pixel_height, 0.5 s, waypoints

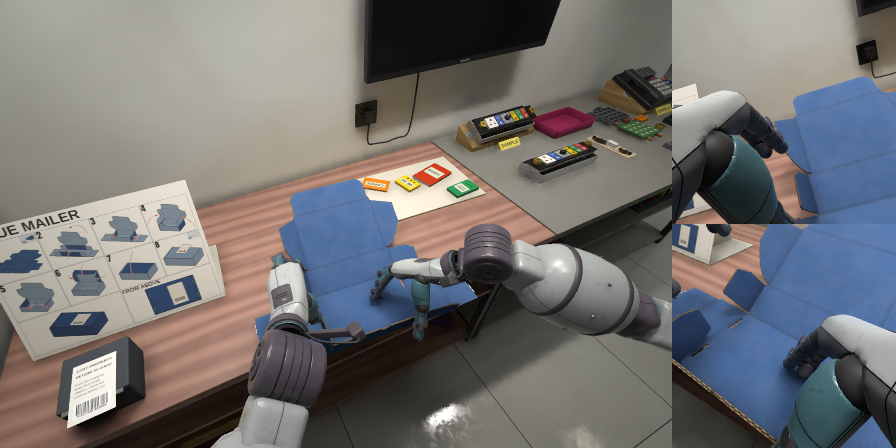R 113 662 400, -26 91 -32, -59 11 80, 114, tips 26 -12 152, 30 124 155, 7 121 153. L -84 563 389, 11 86 50, 41 42 -81, 89, tips 22 -5 154, 30 -112 158, 6 -117 155. Base. Camera 697, -3 69 72, 100 4 0

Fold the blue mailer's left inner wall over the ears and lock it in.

R395314019496498499496t496505501i500499500m499501501 L302293131501502499530t500517499i500483497m500489500
